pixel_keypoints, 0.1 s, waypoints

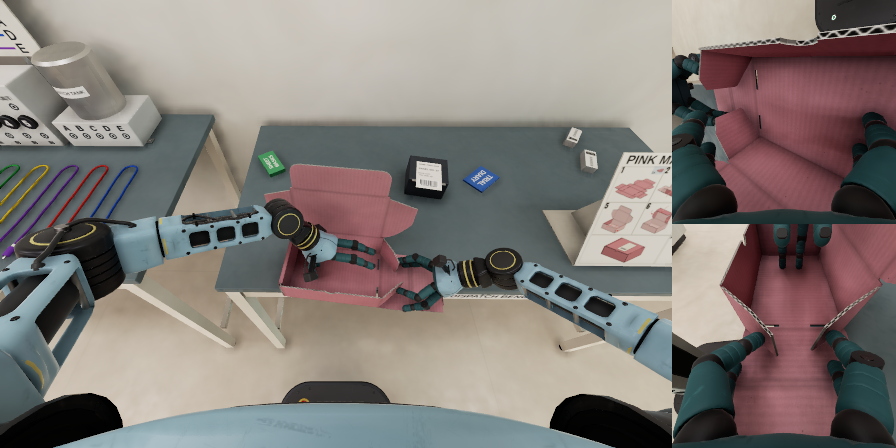R 171 146 667, -81 24 53, 12 -82 56, 64, tips 19 -27 130, 19 52 134, -19 59 132, -19 -58 132. L 19 105 670, 57 53 63, -81 25 52, 112, tips 19 84 120, 19 -82 121, -19 -83 121, -19 83 120. Base. Head 0 55. Camera 1463, 0 -58 -82

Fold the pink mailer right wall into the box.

R616575503566616494565557512t500465497i500491501m500492500r500508500 L475532526489573513527558513t498502498i500499499m500500500r500507495 B500500500 E501500
